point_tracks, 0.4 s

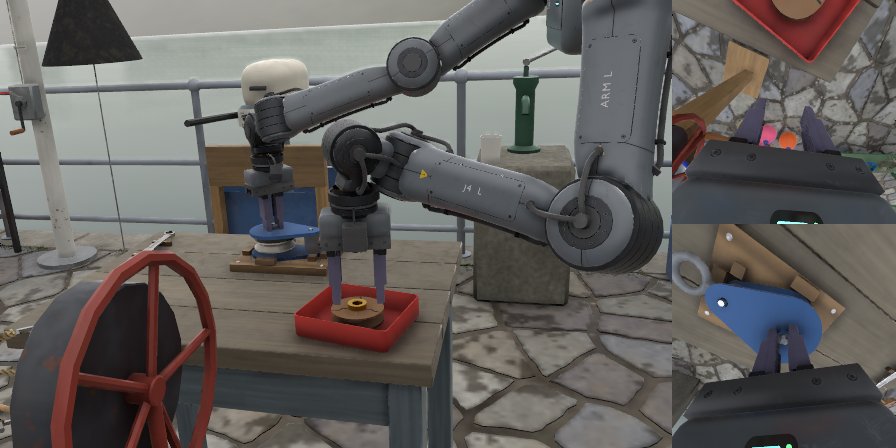R -136 -1 1410, 6 95 30, -88 19 -43, 16. L 32 98 922, 6 95 31, 100 -4 -6, 50. Base. Camera 507, -6 -95 -30
0: (267.1, 168.7, 1.373)
1: (279.8, 221.2, 1.417)
2: (264.4, 224.3, 1.402)
10: (353.6, 211.1, 0.886)
11: (382.4, 291.0, 0.920)
12: (332.9, 292.7, 0.925)
base: (0.000, 0.000, 0.000)

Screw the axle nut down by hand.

0: (267.3, 168.7, 1.373)
1: (276.3, 223.0, 1.406)
2: (268.1, 222.5, 1.413)
10: (353.3, 211.0, 0.886)
11: (382.2, 291.0, 0.920)
12: (332.7, 292.6, 0.925)
